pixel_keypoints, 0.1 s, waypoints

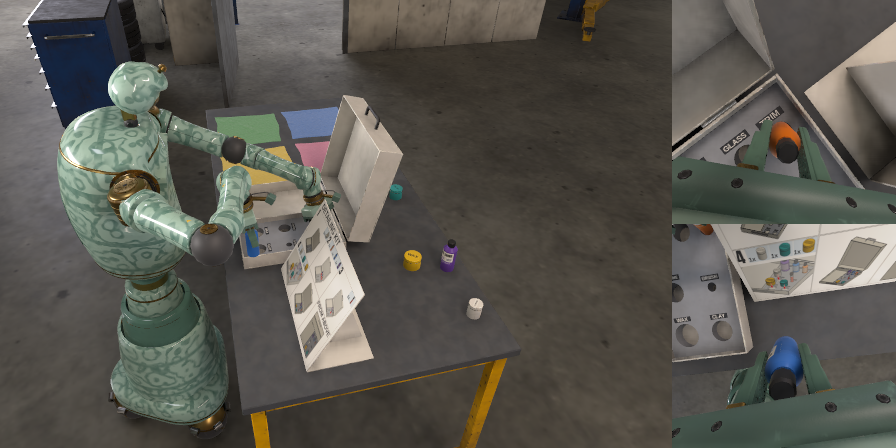R -245 43 1485, 14 75 65, 33 58 -74, 36. L -35 31 1727, 27 86 42, -58 50 -64, 29. Base. Camera 1160, 1 -79 -61

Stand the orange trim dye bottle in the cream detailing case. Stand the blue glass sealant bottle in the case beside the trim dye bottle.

R406474500415513498419527503 L479468502486518504492510500 B500500500
